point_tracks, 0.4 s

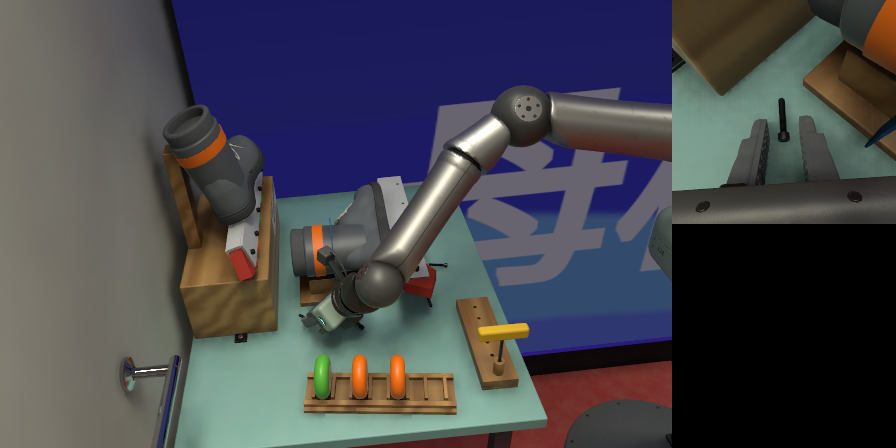R -42 176 1151, -50 35 79, 61 -50 61, 24. Base. Camera 833, -7 -81 -58
0: (345.2, 299.2, 1.056)
1: (305.6, 321.8, 1.138)
2: (320.0, 308.4, 1.165)
base: (0.000, 0.000, 0.000)

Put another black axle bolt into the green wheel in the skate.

0: (344.7, 300.4, 1.059)
1: (305.2, 322.9, 1.140)
2: (319.6, 309.4, 1.167)
